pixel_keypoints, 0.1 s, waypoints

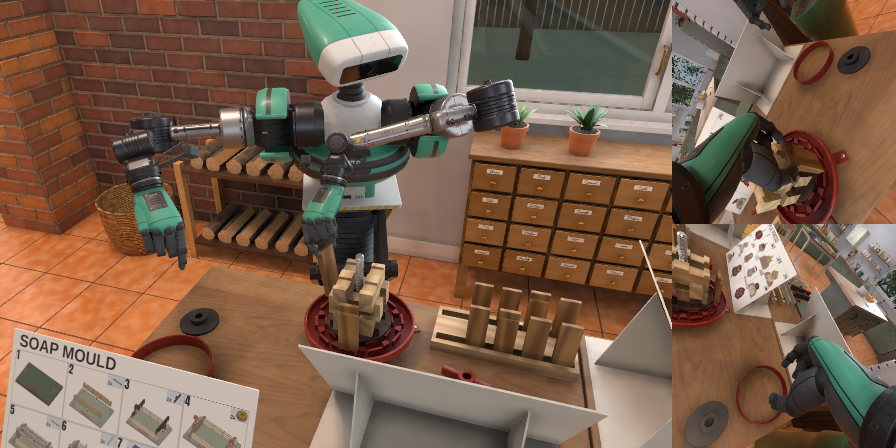R -311 62 975, 2 86 50, 53 42 -74, 28, tips 15 17 124, 15 77 125, 6 43 74, -10 40 66, -21 39 60. L -25 51 1099, 21 90 37, 62 -42 67, 21, tips 16 -22 124, 16 -71 125, 6 -45 63, -10 -43 56, -22 -42 51. Base. Camera 1598, -2 -86 -51

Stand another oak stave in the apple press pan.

R330464500338536502346555498t500500500i500500500m500500500r500500500l501500500 L470472487487543483479551492t501483496i502516496r500500500l500500500 B500500500
